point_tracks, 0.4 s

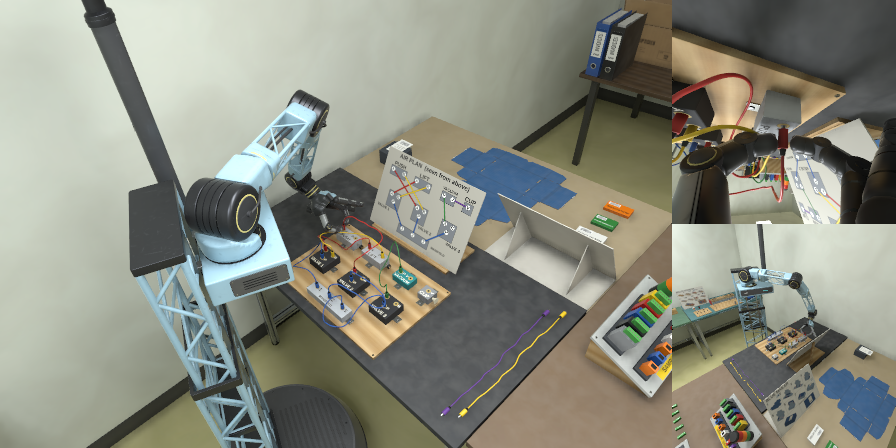R 33 11 1999, 66 73 17, 51 -61 61, 14, tips 0 -20 158, 30 124 157, 0 17 160, -30 124 158. Camera 1393, -11 -75 -66
0: (323.5, 204.0, 1.979)
1: (341.2, 228.2, 1.989)
2: (345.3, 223.2, 2.010)
3: (0.000, -0.020, 0.158)
4: (0.030, 0.124, 0.157)
5: (0.000, 0.017, 0.160)
6: (-0.030, 0.124, 0.158)

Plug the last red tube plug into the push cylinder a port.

0: (324.3, 203.8, 1.976)
1: (341.5, 228.3, 1.988)
2: (345.7, 223.3, 2.009)
4: (0.030, 0.125, 0.157)
5: (0.000, 0.018, 0.160)
6: (-0.030, 0.126, 0.156)
